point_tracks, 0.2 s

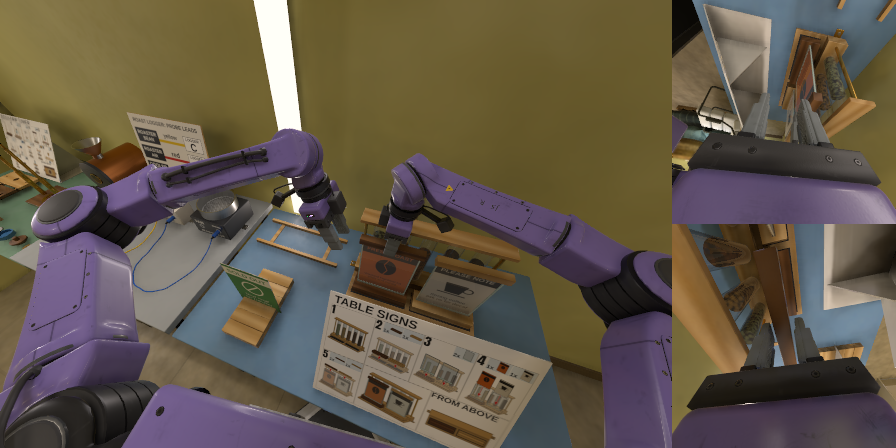R 143 56 577, -3 67 74, -34 69 -64, 31. L 7 29 514, 36 72 59, 34 -69 64, 40. Base. Camera 1475, 0 -68 -73
0: (402.2, 211.5, 0.489)
1: (392.2, 237.5, 0.594)
2: (388.6, 252.2, 0.561)
10: (316.5, 193.9, 0.444)
11: (342.1, 226.6, 0.533)
12: (333.6, 245.6, 0.495)
base: (0.000, 0.000, 0.000)

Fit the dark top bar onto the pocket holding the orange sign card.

0: (402.2, 211.5, 0.489)
1: (392.5, 236.2, 0.597)
2: (388.2, 253.6, 0.559)
10: (316.6, 194.0, 0.444)
11: (342.2, 226.7, 0.533)
12: (333.6, 245.7, 0.495)
